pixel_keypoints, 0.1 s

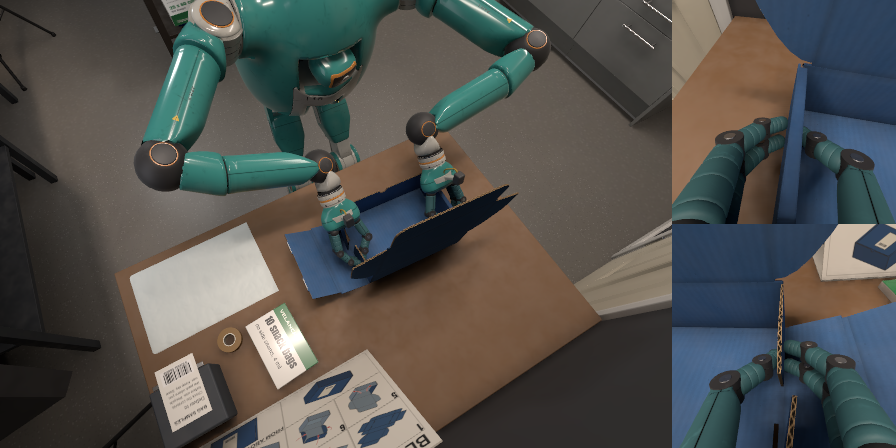R 52 80 813, 38 88 30, -87 45 -20, 0, tips 0 -10 146, 12 7 146, -12 5 146. L 283 -13 851, 39 86 34, -85 48 -23, 7, tips 0 20 144, 12 -3 145, -12 -5 146. Base. Camera 808, 1 -40 -92

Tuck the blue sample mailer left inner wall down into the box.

R502483505526546504516554502t500498500i500503500m500502500 L600424499608495497619485499t500502500i500497500m500498500 B500500500
